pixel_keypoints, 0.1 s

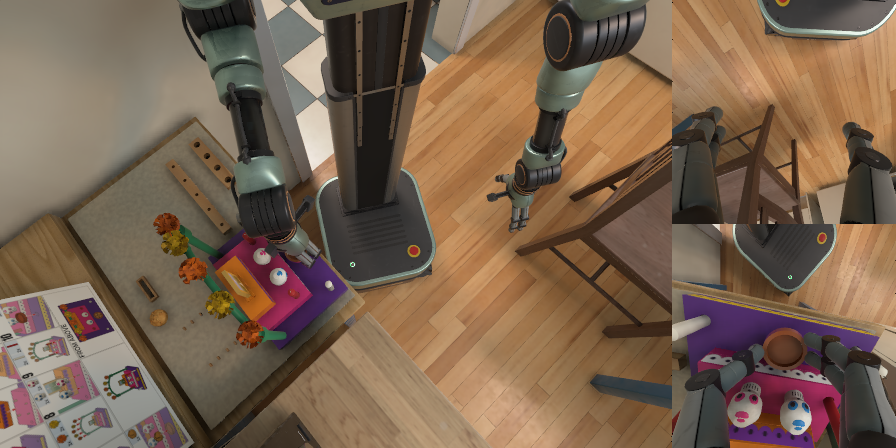R -85 53 757, 7 30 95, 83 50 -22, 43, tips 0 -31 145, 12 29 147, -12 30 147. L 479 -59 1002, 18 24 95, -20 -94 27, 126, tips 0 75 145, 12 -74 147, -12 -74 147. Base. Camera 1592, -7 -30 -95

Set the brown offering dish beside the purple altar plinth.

R447513509450527506468545510t500507499i500495499m500495499 L683446500
